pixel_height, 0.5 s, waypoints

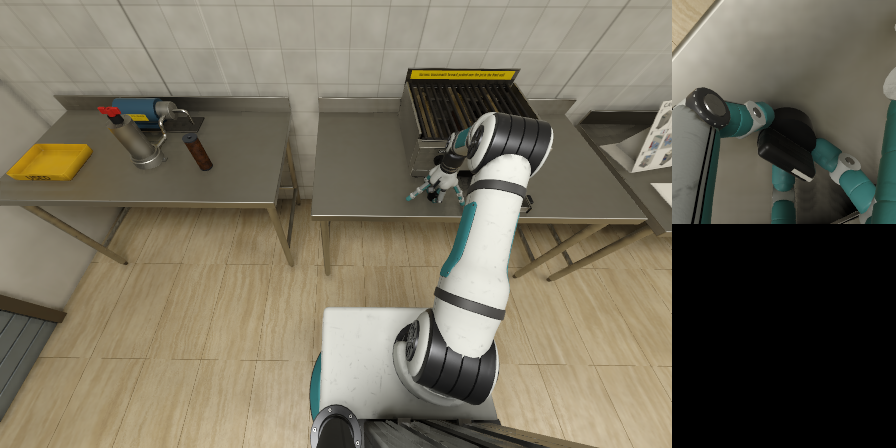R 393 786 644, 0 100 0, 11 0 99, 36, tips 0 -25 146, 105 -34 136, 16 23 146, -15 20 146, -102 -33 138. Base. Camera 803, 0 84 54, 100 0 0

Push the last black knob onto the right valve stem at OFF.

R434193035500499500485t500510496i495502504m494491496r506494496l513504507 B500500500
